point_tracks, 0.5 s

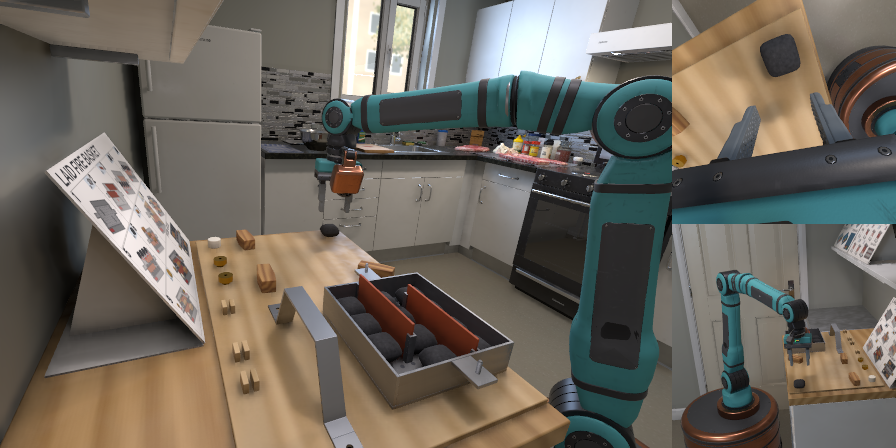R -5 -43 915, -10 95 31, 96 2 26, 57. Camera 355, 7 -94 -32
0: (338.1, 160.0, 0.877)
1: (318.7, 205.8, 0.904)
2: (347.5, 206.7, 0.925)

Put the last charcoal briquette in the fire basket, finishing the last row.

0: (332.4, 172.9, 0.927)
1: (316.0, 216.8, 0.952)
2: (342.6, 215.6, 0.979)
